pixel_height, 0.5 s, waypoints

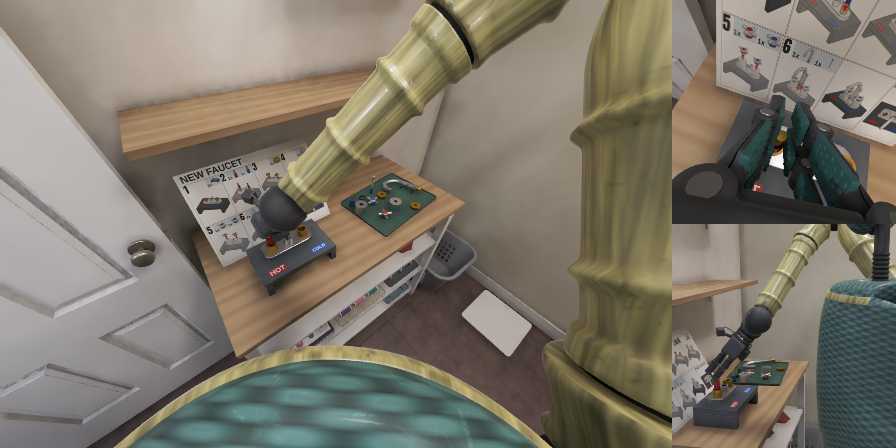R -194 447 421, -43 75 50, 76 1 65, 11. Base. Head 3 46. Camera 616, 0 72 70, 100 0 0

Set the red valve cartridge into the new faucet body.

R266233145500500500496 B500500500
